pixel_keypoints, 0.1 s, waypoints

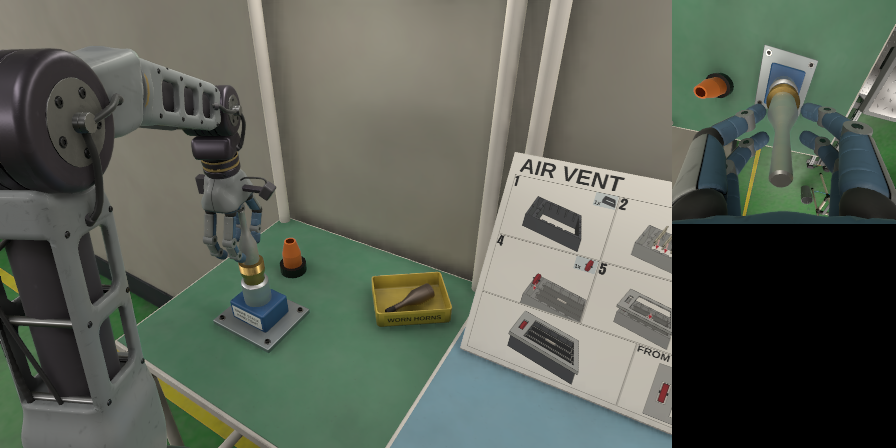R -175 37 875, 6 83 56, -32 54 -78, 38, tips 19 -27 146, 18 27 147, -18 27 146, -18 -27 147. Camera 684, -6 -83 -55

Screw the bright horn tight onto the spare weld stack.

R390443500407522489399537511t500514500i500487500m500487500r500513500
